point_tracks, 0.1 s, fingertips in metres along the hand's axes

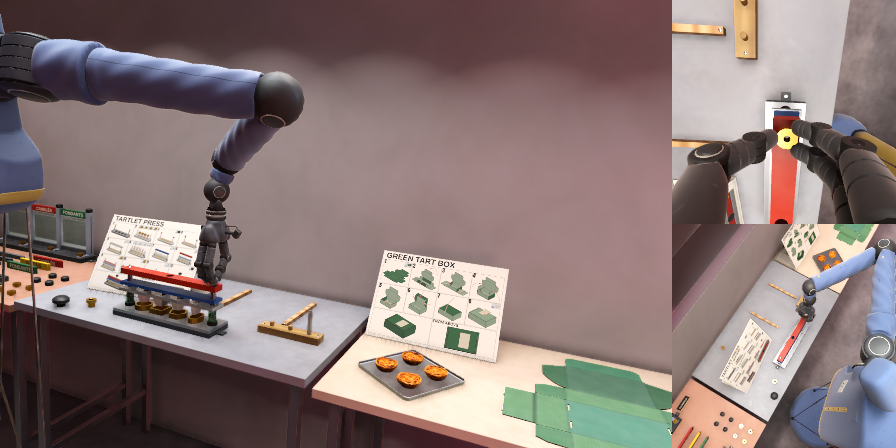R -374 159 1496, -7 98 17, -38 13 -92, 15, tips 0 -19 175, 15 18 177, -15 19 177. Base. Camera 1419, 7 -98 -17
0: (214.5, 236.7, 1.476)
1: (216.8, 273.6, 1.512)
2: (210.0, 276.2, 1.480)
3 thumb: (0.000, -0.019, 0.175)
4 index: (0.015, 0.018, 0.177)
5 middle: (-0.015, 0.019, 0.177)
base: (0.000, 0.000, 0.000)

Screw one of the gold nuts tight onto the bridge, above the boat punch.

0: (215.3, 236.6, 1.475)
1: (217.0, 274.4, 1.502)
2: (211.2, 275.3, 1.488)
3 thumb: (0.000, -0.008, 0.171)
4 index: (0.015, 0.009, 0.174)
5 middle: (-0.015, 0.010, 0.174)
